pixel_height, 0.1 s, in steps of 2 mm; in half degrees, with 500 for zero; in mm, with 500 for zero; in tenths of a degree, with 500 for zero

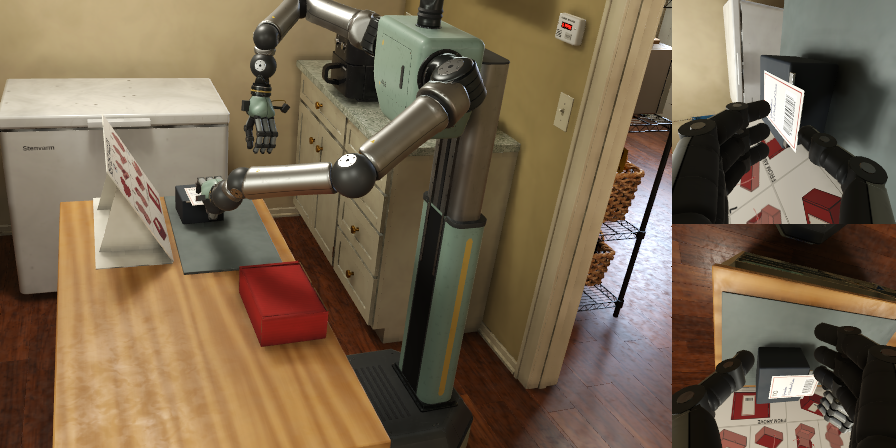R -170 766 2000, -3 97 -23, 57 -17 -80, 56, tips 0 -37 145, 23 36 146, 0 36 146, -23 36 146. L -280 850 1794, -33 44 83, 16 90 -41, 25, tips 0 22 144, 23 -21 146, 0 -21 146, -23 -21 146. Base. Camera 1821, 4 45 89, 100 -9 0

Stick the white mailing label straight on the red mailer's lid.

R255145527500500500501t500499500i500500500m500500500r500500500 L206199478502499501501t500500500i500500500m500500500r500500500 B500500500
